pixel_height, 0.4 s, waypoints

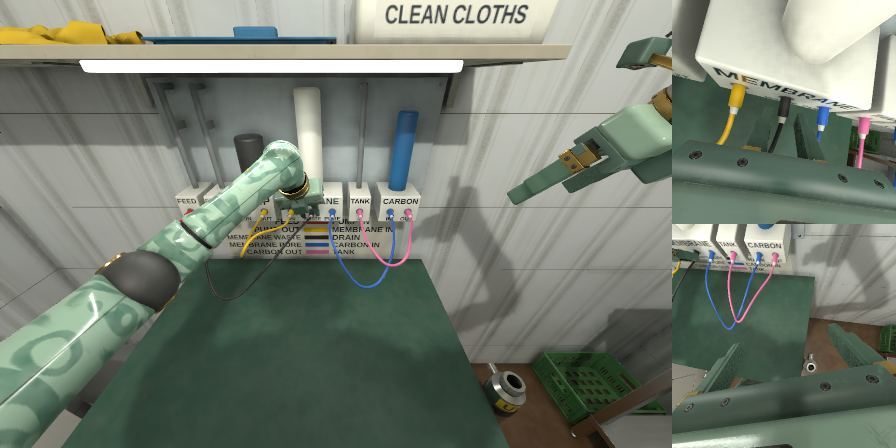R 306 133 297, -20 83 52, 94 1 34, 110. L -72 313 538, 15 83 53, 98 -18 -1, 29. Base. Head 0 33. Camera 619, 0 55 84, 100 0 0

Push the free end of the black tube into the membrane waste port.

R549188486 L297212345500502501505 B500500500
